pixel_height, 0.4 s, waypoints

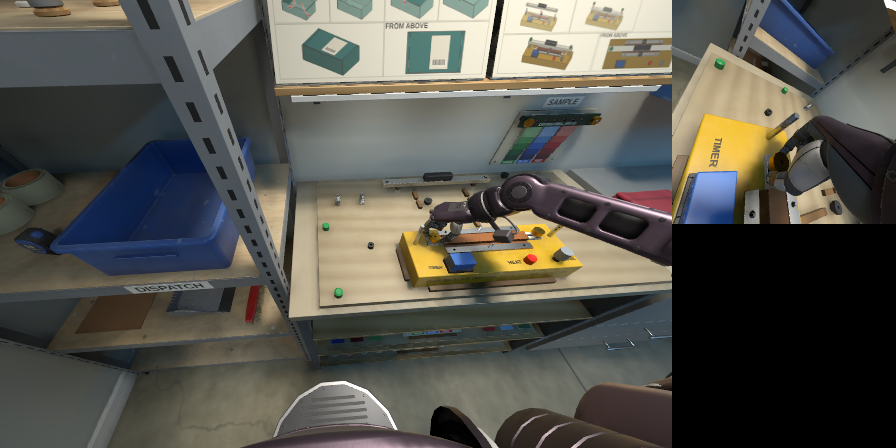R 247 438 342, 1 100 0, -86 0 51, 14, tips 14 22 105, 12 60 106, 5 37 58, -8 34 52, -18 35 47. Base. Camera 543, 0 75 66, 100 0 0

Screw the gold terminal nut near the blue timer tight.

R435236105500500500491t484507500i516493500m500500499r500500500l500500500
